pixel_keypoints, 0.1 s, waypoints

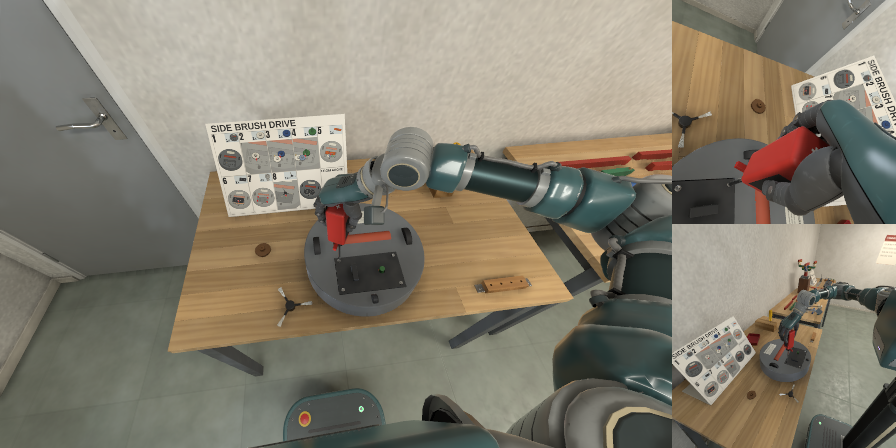R 4 -2 560, 0 58 81, -93 -29 21, 36, tips 16 21 125, 21 72 126, 3 72 126, -13 65 121, -28 65 110. Base. Camera 1492, 0 -59 -81

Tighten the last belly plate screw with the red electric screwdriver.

R501437498510501501493492495t501531490i499480494m500490497r500496498l500500500 B501500500
